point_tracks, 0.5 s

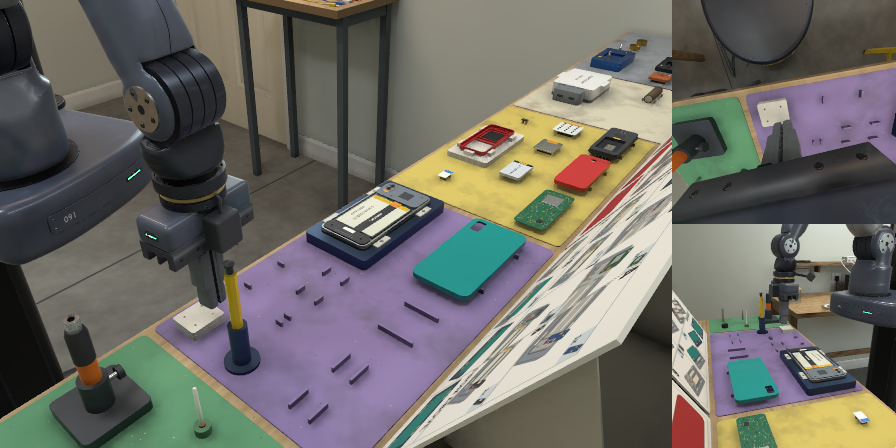R -135 75 624, 3 84 54, 56 -46 69, 2. Base. Camera 449, -1 -83 -55
0: (193.1, 196.6, 0.559)
1: (203.4, 297.6, 0.616)
2: (217.9, 286.6, 0.632)
base: (0.000, 0.000, 0.000)

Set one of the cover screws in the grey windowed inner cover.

0: (222.5, 169.6, 0.590)
1: (228.4, 268.9, 0.646)
2: (244.1, 257.6, 0.664)
